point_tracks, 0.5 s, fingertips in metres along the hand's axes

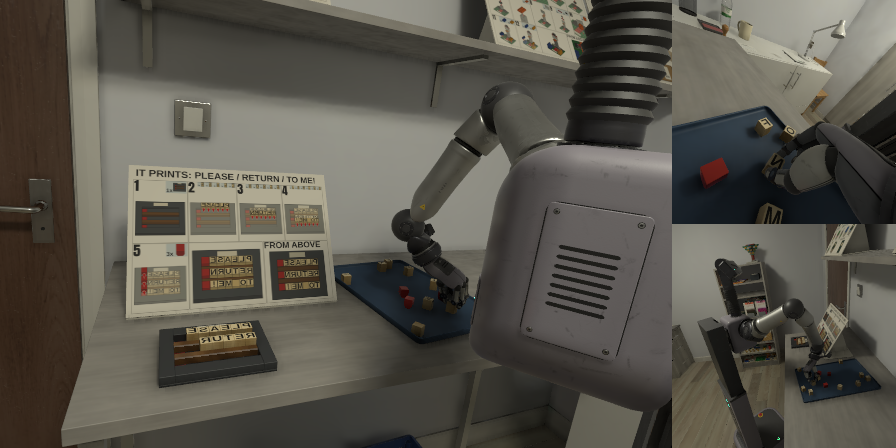R 257 172 890, 13 87 48, 76 23 -61, 6, tips 13 26 104, 13 54 105, 5 37 59, -8 34 52. Base. Camera 379, 10 -97 -23
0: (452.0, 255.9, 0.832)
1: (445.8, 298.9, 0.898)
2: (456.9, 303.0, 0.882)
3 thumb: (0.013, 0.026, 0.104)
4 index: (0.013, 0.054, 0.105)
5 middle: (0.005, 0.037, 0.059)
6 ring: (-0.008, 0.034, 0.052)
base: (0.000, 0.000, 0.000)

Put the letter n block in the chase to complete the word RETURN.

0: (441.5, 239.9, 0.797)
1: (433.4, 285.6, 0.863)
2: (442.8, 287.9, 0.855)
3 thumb: (0.014, 0.038, 0.101)
4 index: (0.014, 0.043, 0.102)
5 middle: (0.005, 0.037, 0.055)
6 ring: (-0.008, 0.034, 0.049)
